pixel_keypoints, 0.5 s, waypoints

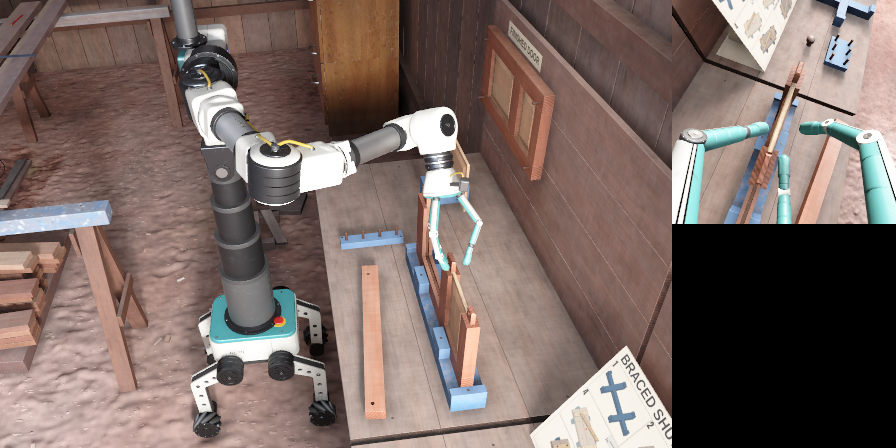R 250 81 1355, 15 98 14, -98 13 13, 43, tips 0 -28 199, 24 15 199, -24 14 199. Base. Camera 1972, -5 -78 -62

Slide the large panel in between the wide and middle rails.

R588407533608483540587481559t500500500i500500499m500500500 B500500500
